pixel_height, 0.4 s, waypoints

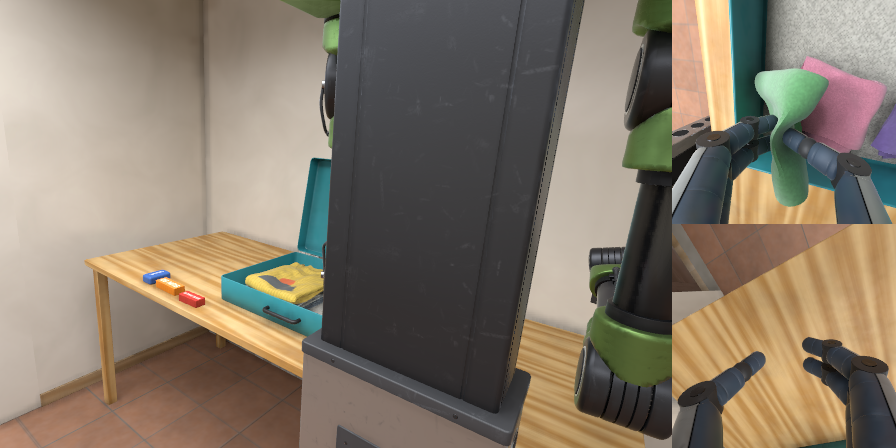R 636 434 774, 5 100 7, -81 8 -57, 38, tips 0 -28 145, 12 27 147, -12 27 147. L 93 494 1109, -13 97 -18, 56 22 80, 4, tips 0 7 140, 12 -14 145, -12 -14 145. Base. Camera 636, 1 23 97, 100 -6 0

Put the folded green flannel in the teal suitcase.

R604349202500500500499t500500500i500500500m500500500 L363306094498500501496t500481489i500521490m500520491 B500500500
